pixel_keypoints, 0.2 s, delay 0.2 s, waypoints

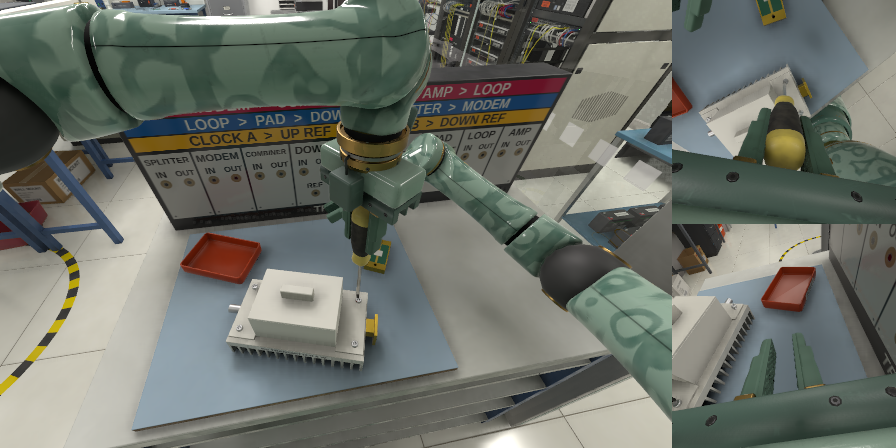R -7 -25 547, -87 47 19, -22 -68 70, 20. L 36 16 365, 0 72 69, 68 51 -53, 29. Base. Head -7 44. Camera 492, 0 -72 -70

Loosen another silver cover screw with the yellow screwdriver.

R549436499 L533397503524524519526508487 B500500500
